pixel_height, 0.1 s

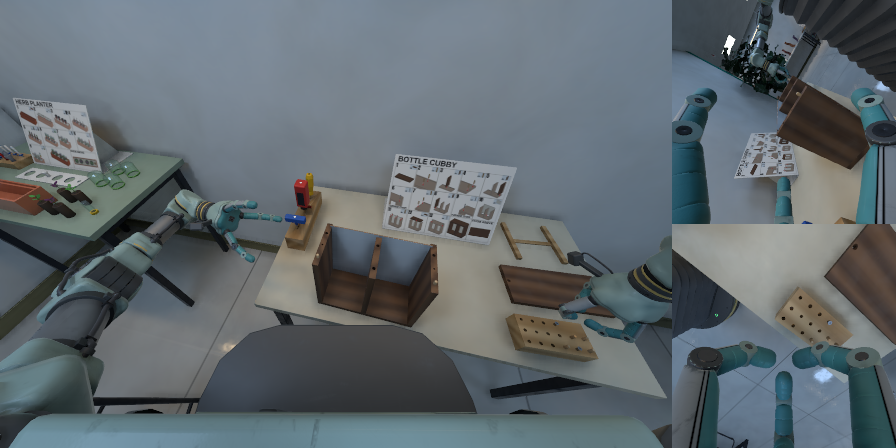R 533 508 170, 0 100 0, 100 0 -2, 19, tips 0 -18 133, 15 9 132, -15 9 132. L -195 446 376, 94 0 -33, -29 50 -81, 142, tips 0 82 146, 71 -41 146, -71 -41 147. Base. Head 0 49. Camera 728, 0 75 66, 100 0 0

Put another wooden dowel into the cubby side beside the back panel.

R585325186500507500501t500500499i500500500m500500500 L260227282500500500500t500500500i500500500m500500500 B500500500
